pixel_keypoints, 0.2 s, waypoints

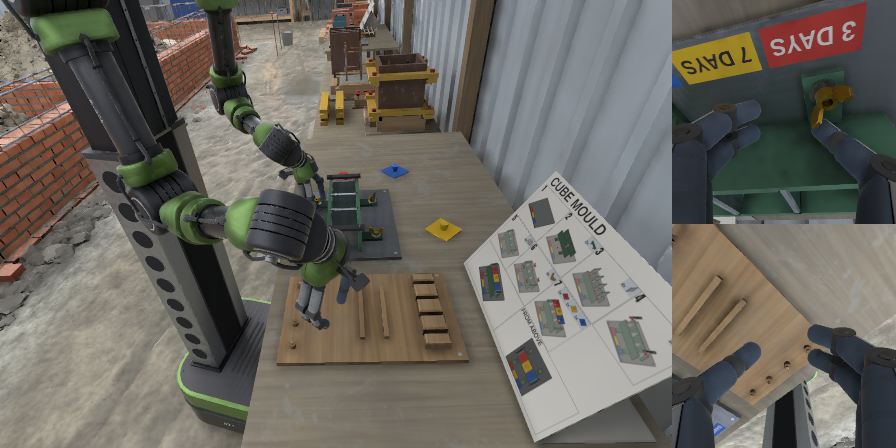R -9 145 617, 6 80 60, -65 49 -58, 39, tips 0 -29 145, 12 28 147, -12 28 146. L -54 -68 1089, 35 80 48, 32 -59 74, 43, tips 0 32 145, 12 -28 147, -12 -28 147. Base. Camera 1500, -6 -80 -60

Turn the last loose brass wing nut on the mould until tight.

R488547500503609497483637502t500500500i500501500m500500500 L459418493477463491470476497t500499500i500500500m500500500 B500500500
